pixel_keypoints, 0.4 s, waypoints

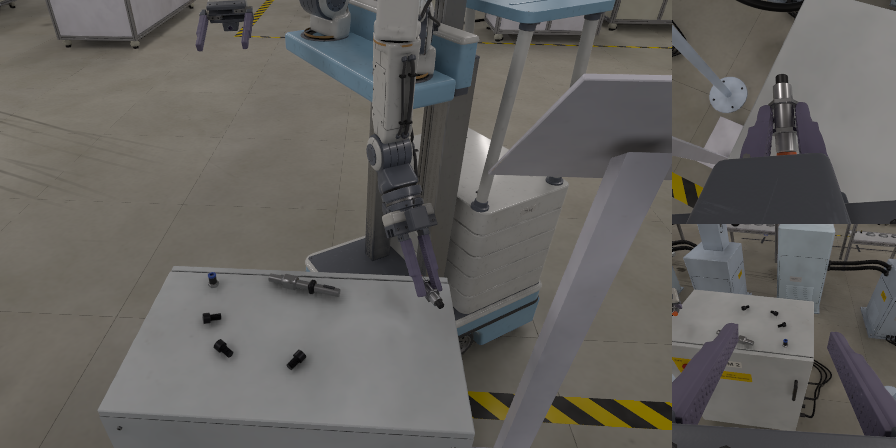R -229 -365 996, 3 83 -56, -100 4 2, 80. L 157 107 836, 26 96 -7, -92 23 -32, 19. Camera 642, 0 -82 -58

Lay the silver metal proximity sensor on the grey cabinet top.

R392178500 L533487561558579575565572571
